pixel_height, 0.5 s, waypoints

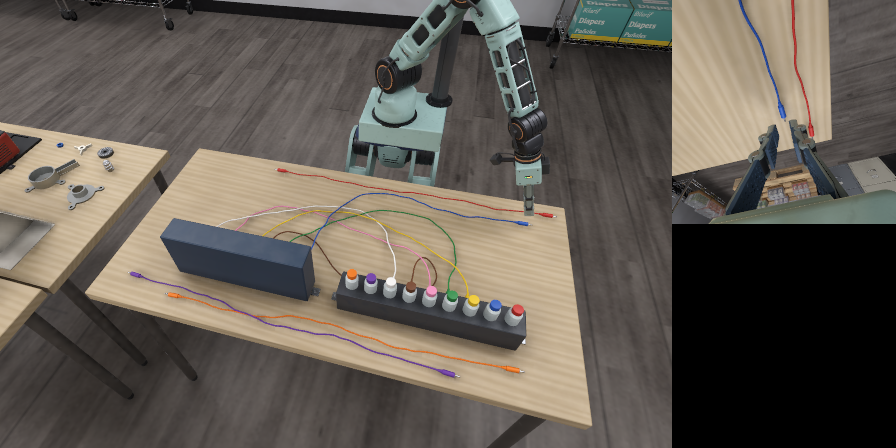R 538 854 797, 30 95 -9, 27 1 96, 22. Base. Camera 936, -2 75 66, 100 3 0

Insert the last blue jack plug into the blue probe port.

R521219022501501500500 B500500500
